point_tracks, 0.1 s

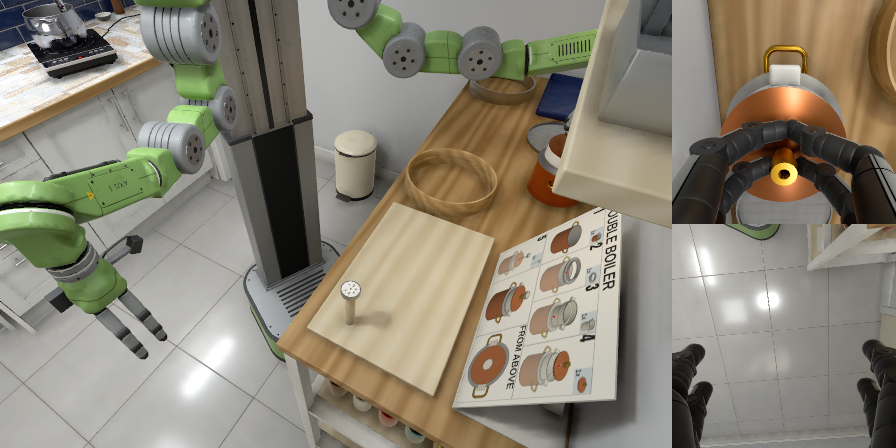R -359 163 631, 2 69 72, 83 40 -40, 126, tips 18 -74 147, 18 74 147, -18 74 147, -18 -74 147. L 636 -213 971, 2 69 72, -86 -36 36, 0, tips 19 6 142, 18 -3 140, -18 -15 145, -18 16 145. Base. Camera 1614, -2 -69 -72
0: (87.0, 277.6, 0.544)
1: (97.7, 298.6, 0.660)
2: (149.5, 341.8, 0.602)
3: (0.018, -0.074, 0.147)
4: (0.018, 0.074, 0.147)
5: (-0.018, 0.074, 0.147)
6: (-0.018, -0.074, 0.147)
10: (602.4, 98.1, 0.884)
11: (575.2, 140.1, 0.975)
12: (583.7, 142.2, 0.968)
13: (0.019, 0.006, 0.142)
14: (0.018, -0.003, 0.140)
15: (-0.018, -0.015, 0.145)
16: (-0.018, 0.016, 0.145)
base: (0.000, 0.000, 0.000)

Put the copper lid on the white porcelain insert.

0: (86.9, 277.6, 0.544)
1: (97.7, 298.6, 0.660)
2: (149.4, 341.8, 0.602)
10: (602.0, 99.1, 0.886)
11: (574.8, 140.8, 0.977)
12: (583.3, 143.0, 0.970)
13: (0.019, -0.012, 0.131)
14: (0.018, 0.023, 0.122)
15: (-0.018, 0.025, 0.118)
16: (-0.018, -0.025, 0.119)
